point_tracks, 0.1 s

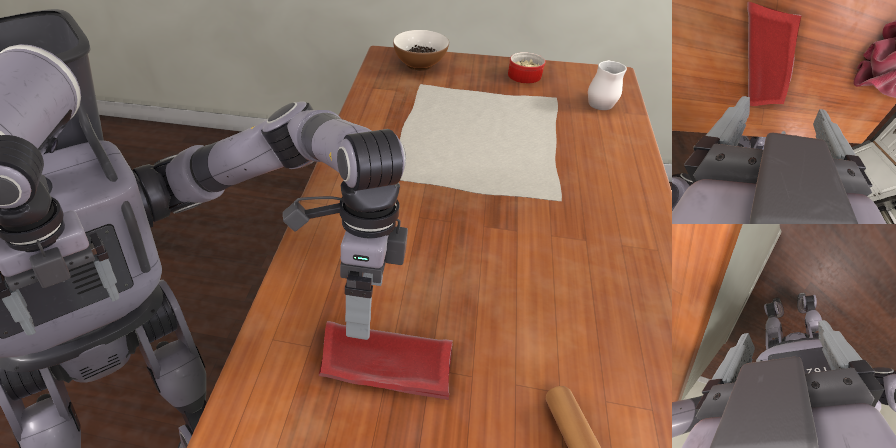R -341 103 753, 2 76 65, -85 35 -38, 94. L 38 101 766, 0 82 57, -21 55 -80, 94. Camera 1790, -2 -76 -65
0: (35.9, 233.6, 0.675)
1: (113.2, 285.6, 0.775)
2: (21.9, 321.8, 0.731)
10: (367.5, 224.4, 0.698)
11: (356.3, 330.5, 0.721)
12: (371.4, 273.0, 0.812)

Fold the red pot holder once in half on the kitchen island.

done
